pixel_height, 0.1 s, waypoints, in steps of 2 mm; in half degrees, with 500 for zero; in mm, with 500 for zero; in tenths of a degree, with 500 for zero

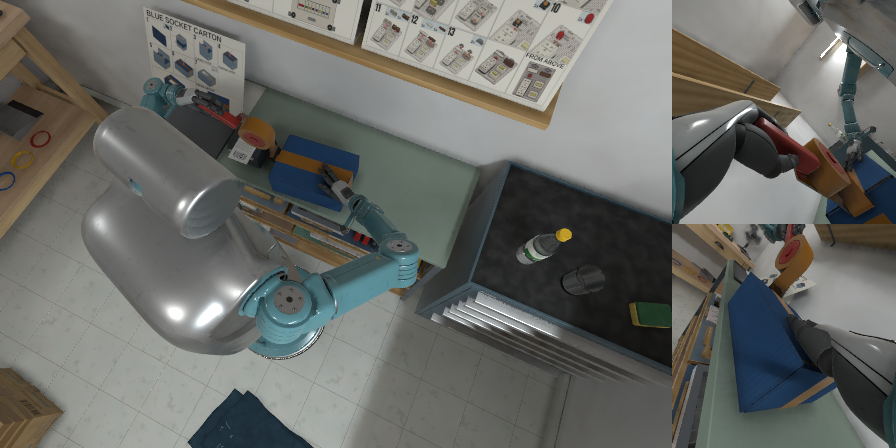R -10 1173 532, -19 93 30, -50 -36 79, 33, tips 55 104 74, 27 147 93, 4 157 97. L -376 957 716, 84 47 -27, -44 88 16, 16, tips 14 -30 124, 19 -61 125, 3 -62 126. Base. Camera 2072, -1 94 34, 100 1 0

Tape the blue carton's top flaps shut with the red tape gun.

R335195447496501499485t500500500i500497505m500496505 L219113558499500496486t503473489i500519493m501512494 B500500500
